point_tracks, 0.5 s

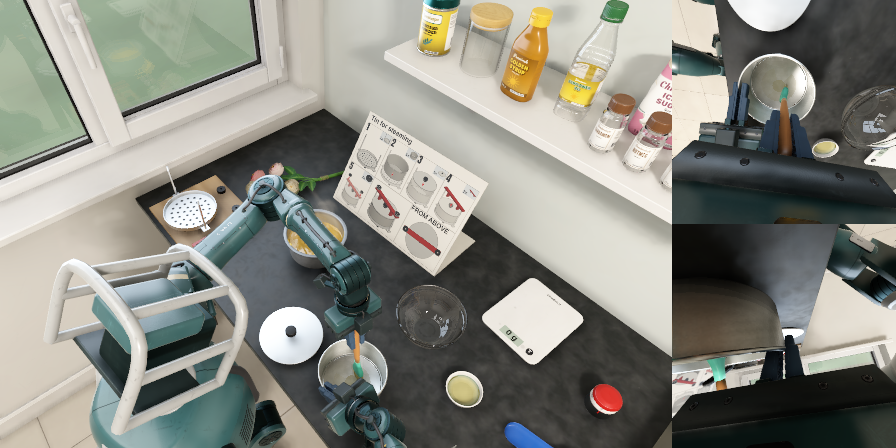R -21 367 1054, -53 -5 85, -76 47 -44, 5. L 42 250 1021, 7 75 66, 82 -42 38, 13. Base. Camera 1091, 1 -67 -75
0: (356.4, 409.7, 0.952)
1: (330.1, 385.2, 1.059)
2: (321.4, 392.3, 1.048)
10: (351.8, 303.9, 0.942)
11: (360.8, 335.2, 1.028)
12: (348.3, 343.2, 1.015)
base: (0.000, 0.000, 0.000)

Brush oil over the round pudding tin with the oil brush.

0: (356.4, 409.6, 0.952)
1: (329.2, 385.8, 1.058)
2: (322.2, 391.6, 1.049)
10: (344.8, 306.8, 0.941)
11: (346.1, 341.7, 1.022)
12: (338.5, 346.0, 1.013)
